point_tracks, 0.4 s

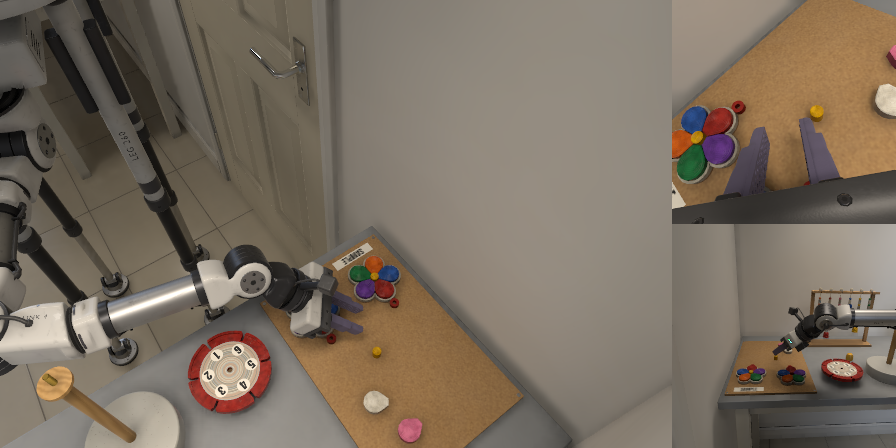R 33 164 870, 74 42 52, -3 80 -59, 29. Base. Camera 867, -2 -59 -81
0: (300.0, 293.6, 0.807)
1: (353.8, 304.4, 0.885)
2: (353.5, 330.3, 0.855)
base: (0.000, 0.000, 0.000)

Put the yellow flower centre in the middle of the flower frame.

0: (325.9, 300.4, 0.815)
1: (379.2, 327.3, 0.873)
2: (369.5, 352.3, 0.846)
